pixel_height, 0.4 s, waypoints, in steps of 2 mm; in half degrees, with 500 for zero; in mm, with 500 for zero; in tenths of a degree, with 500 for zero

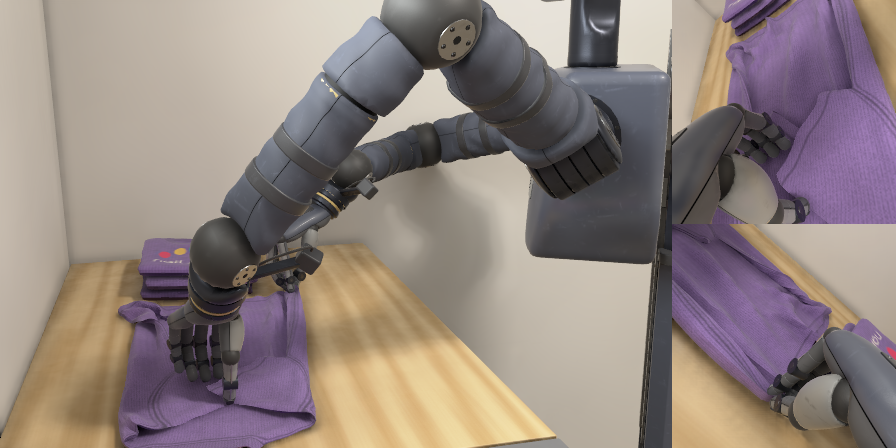R -81 396 1234, -8 99 -14, -90 -14 -42, 0, tips 14 41 124, 22 50 126, 3 50 125, -13 47 121, -27 49 109. L -148 404 880, 0 100 3, 41 3 -91, 51, tips 15 -14 124, 21 -80 125, 4 -80 125, -13 -80 122, -28 -83 109. Base. Camera 1226, 0 23 97, 100 2 0

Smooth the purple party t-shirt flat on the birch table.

R290283415500499500501t505533483i497481491m502492496r500501500l500500500 L220381410499498500488t500494500i500505500m500505500r500505500l500505500 B500500500
